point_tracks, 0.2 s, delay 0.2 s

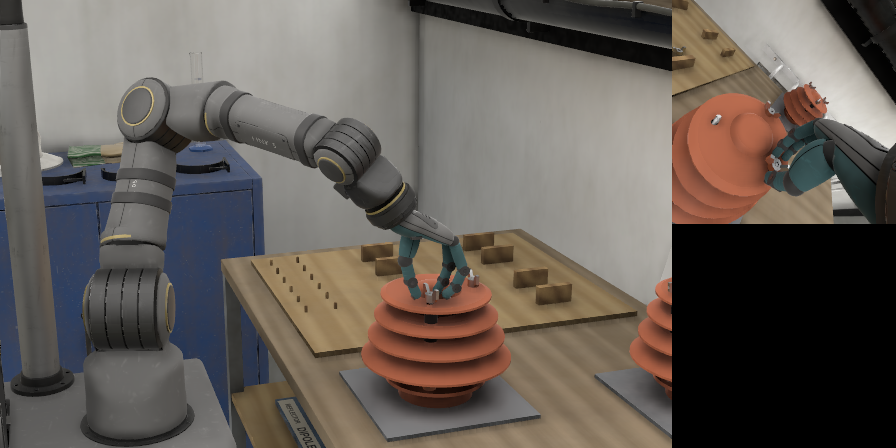R 120 83 1328, 2 96 28, 98 -7 17, 21, tips 13 21 104, 21 51 104, 5 58 105. Base. Camera 628, -1 -96 -28
0: (429.7, 196.8, 1.294)
1: (413.9, 289.7, 1.324)
2: (445.2, 287.0, 1.331)
3: (0.013, 0.021, 0.104)
4: (0.021, 0.051, 0.104)
5: (0.005, 0.058, 0.105)
base: (0.000, 0.000, 0.000)

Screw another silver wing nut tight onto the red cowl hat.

0: (419.6, 193.4, 1.307)
1: (416.8, 286.6, 1.341)
2: (456.8, 275.1, 1.349)
3: (0.013, 0.016, 0.104)
4: (0.020, 0.063, 0.105)
5: (0.005, 0.063, 0.105)
